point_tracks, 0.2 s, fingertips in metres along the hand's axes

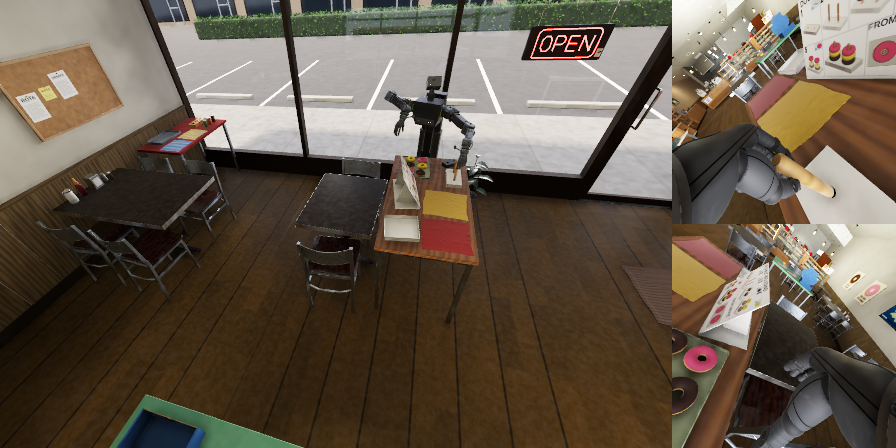R 573 -812 2496, 6 74 67, -60 56 -57, 81, tips 13 -10 103, 18 89 104, 3 90 105, -11 90 102, -24 88 86. L 1001 -459 2290, 3 75 66, 37 -62 69, 9, tips 13 -25 105, 20 -50 106, 5 -43 104, -8 -35 51, -18 -34 46. Base. Camera 1401, -6 -74 -67
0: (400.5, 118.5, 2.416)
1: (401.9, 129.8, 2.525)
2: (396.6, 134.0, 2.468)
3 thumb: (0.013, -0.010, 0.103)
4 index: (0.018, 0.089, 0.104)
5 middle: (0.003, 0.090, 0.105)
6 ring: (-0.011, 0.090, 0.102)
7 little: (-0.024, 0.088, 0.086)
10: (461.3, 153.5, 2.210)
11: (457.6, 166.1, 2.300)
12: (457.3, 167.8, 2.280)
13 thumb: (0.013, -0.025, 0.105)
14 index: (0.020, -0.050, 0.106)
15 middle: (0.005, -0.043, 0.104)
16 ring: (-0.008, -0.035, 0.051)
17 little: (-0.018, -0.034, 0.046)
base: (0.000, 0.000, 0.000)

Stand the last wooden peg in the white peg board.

0: (400.5, 118.6, 2.416)
1: (401.9, 129.8, 2.525)
2: (396.6, 134.1, 2.468)
10: (461.3, 155.1, 2.218)
11: (457.4, 167.8, 2.305)
12: (457.2, 169.0, 2.291)
13 thumb: (0.015, -0.031, 0.103)
14 index: (0.019, -0.044, 0.104)
15 middle: (0.005, -0.042, 0.104)
17 little: (-0.017, -0.034, 0.046)
